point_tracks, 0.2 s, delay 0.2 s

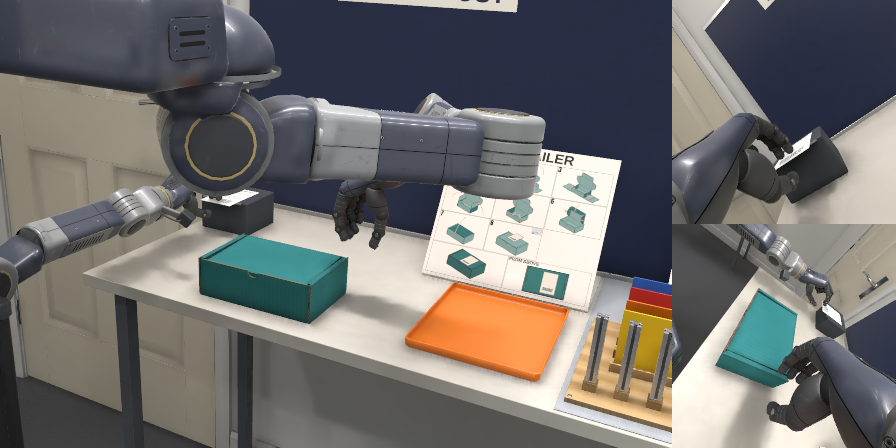R 39 21 1171, -5 94 34, -81 -24 54, 40, tips 15 19 124, 21 74 125, 4 75 125, -12 75 122, -28 78 109. L -262 -42 1475, 32 37 87, -33 91 -26, 24, tips 15 -27 124, 24 -66 126, 6 -67 126, -10 -40 66, -21 -39 59. Base. Camera 1344, 5 -94 -33
0: (363.4, 165.4, 1.131)
1: (373.8, 240.1, 1.155)
2: (344.0, 231.2, 1.187)
3: (0.015, 0.019, 0.124)
4: (0.021, 0.074, 0.125)
5: (0.004, 0.075, 0.125)
6: (-0.012, 0.075, 0.122)
7: (-0.028, 0.078, 0.109)
10: (179.9, 178.0, 1.370)
11: (205.2, 212.2, 1.469)
12: (213.3, 193.2, 1.481)
13: (0.015, -0.027, 0.124)
14: (0.024, -0.066, 0.126)
15: (0.006, -0.067, 0.126)
16: (-0.010, -0.040, 0.066)
17: (-0.021, -0.039, 0.059)
base: (0.000, 0.000, 0.000)

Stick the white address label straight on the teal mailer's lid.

3: (0.015, 0.020, 0.124)
7: (-0.028, 0.077, 0.109)
10: (187.7, 176.0, 1.391)
11: (212.2, 209.4, 1.491)
12: (219.9, 190.7, 1.502)
14: (0.024, -0.067, 0.126)
